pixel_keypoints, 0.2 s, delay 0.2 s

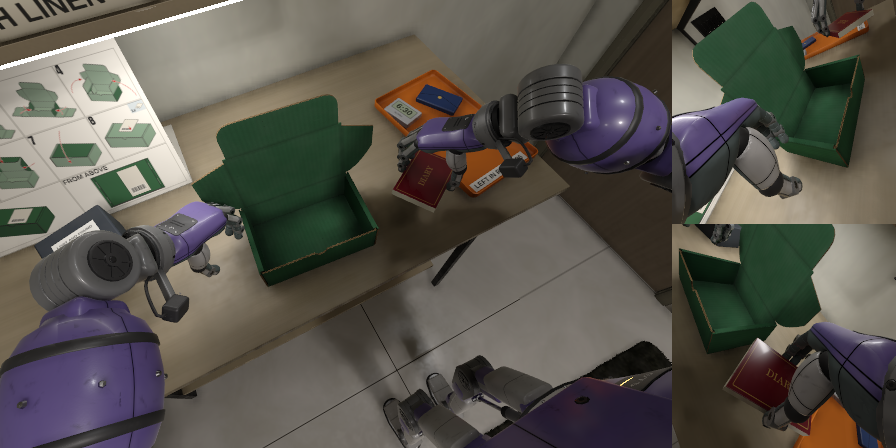R 164 -88 599, 2 47 88, -86 -45 26, 75, tips 14 3 125, 21 93 126, 4 94 125, -12 92 121. L -180 42 541, 5 40 92, -38 85 -35, 50, tips 15 -14 124, 21 -80 125, 4 -79 125, -12 -80 121. Base. Camera 1500, -1 -47 -88

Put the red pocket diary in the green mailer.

R577369471581463471548420481t501520500i500490501m499492500r500497500 L356491500376569498400507501t500500500m500500500r500500500 B500500500
